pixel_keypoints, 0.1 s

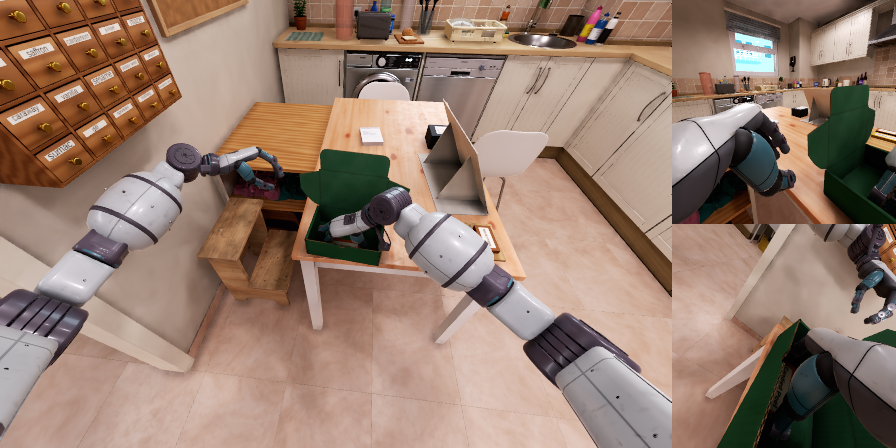R 30 66 826, 4 50 86, -98 -15 13, 119, tips 22 -14 151, 30 127 155, 6 131 154. L -203 -145 811, 64 52 56, -45 85 -27, 30, tips 22 -33 153, 30 -83 155, 6 -83 154. Base. Head 4 48. Camera 1424, 0 -67 -74

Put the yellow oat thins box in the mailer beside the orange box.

R508501496t500500500i500503499m500501500 L406395500432443498442421502t500500500i500500500m500500500 B500500500 E500500
